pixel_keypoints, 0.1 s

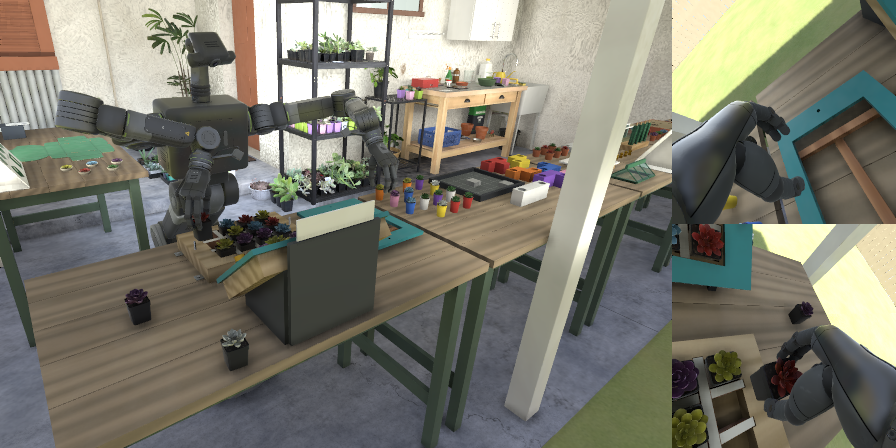R -370 -10 1182, -3 91 41, -14 40 -91, 51, tips 15 13 124, 24 79 125, 6 79 126, -10 43 56, -22 42 51. L 145 -126 1414, -3 91 41, -61 -34 72, 57, tips 15 -11 124, 23 -83 125, 6 -82 125, -10 -40 66, -21 -39 60. Base. Camera 627, 3 -91 -41

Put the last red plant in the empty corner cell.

R365423545373478537365489550t500511499i499495499m500494499r500500500l500500500 L545388500534436502552447497t500500500i500500500m500500500r500500499l500500500 B500500500
